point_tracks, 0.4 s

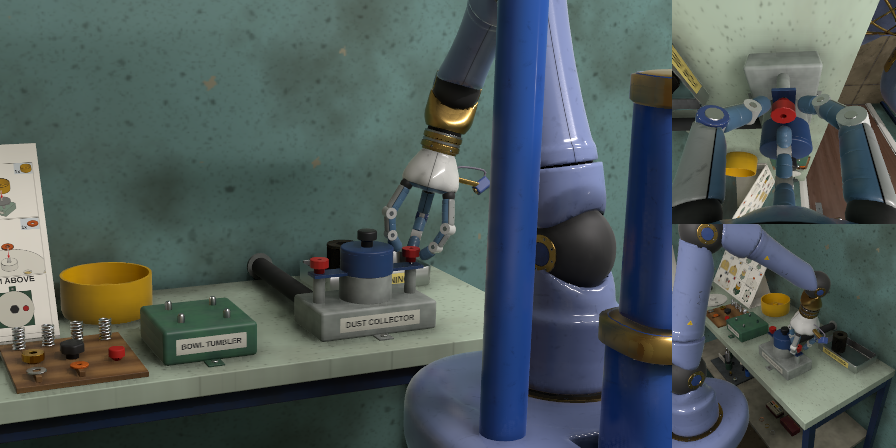R 117 33 1713, -26 96 11, -13 7 -99, 34, tips 0 -25 147, 22 13 147, -22 13 146. Base. Camera 521, 1 -98 -22
0: (432.7, 168.8, 1.700)
1: (412.6, 242.9, 1.739)
2: (410.3, 246.2, 1.686)
3: (0.000, -0.025, 0.147)
4: (0.022, 0.013, 0.147)
5: (-0.022, 0.013, 0.146)
base: (0.000, 0.000, 0.000)

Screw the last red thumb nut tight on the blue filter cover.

0: (432.2, 171.6, 1.701)
1: (409.5, 244.9, 1.739)
2: (413.6, 249.9, 1.688)
3: (0.000, -0.022, 0.147)
4: (0.019, 0.011, 0.147)
5: (-0.020, 0.012, 0.147)
